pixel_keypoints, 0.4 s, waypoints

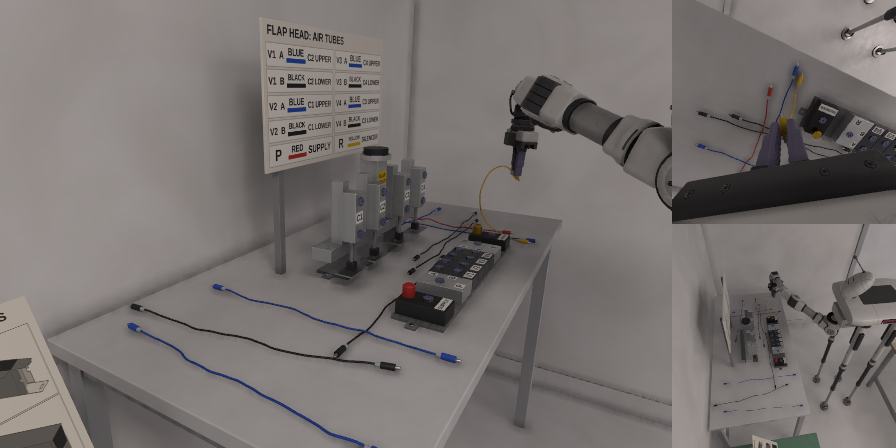R 534 -156 1389, -4 96 29, 7 29 -95, 11. Base. Camera 1300, 1 -96 -28

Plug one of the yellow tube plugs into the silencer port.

R692384465670440468671443475 B500500500
